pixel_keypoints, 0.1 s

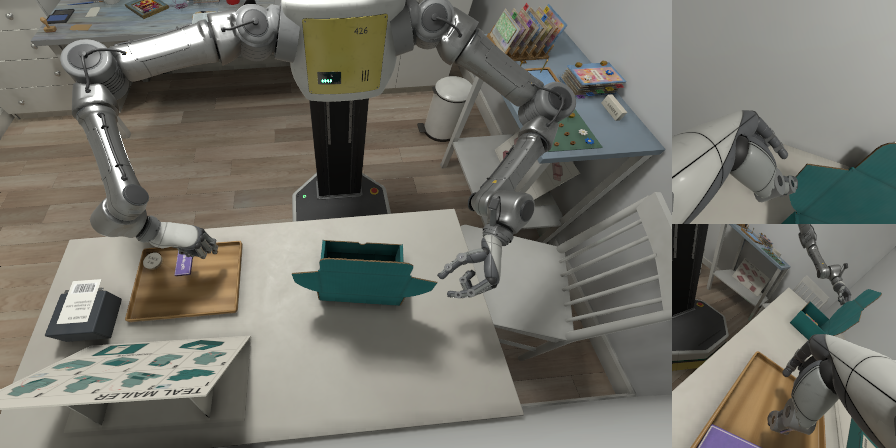R -378 76 882, 5 55 83, 100 -6 -1, 36, tips 13 14 134, 16 87 136, 7 47 80, -11 43 71. L 260 137 722, -86 44 26, -28 -83 49, 16, tips 15 -28 135, 17 -74 136, 7 -47 80, -11 -44 71. Base. Camera 873, -1 -52 -86

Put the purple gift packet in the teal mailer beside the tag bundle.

R326509511339542512356540513t500500500i500500500m500500500r500500500 L663555500609579498614596502t501500500i500500500m500501500r500500500 B500500500
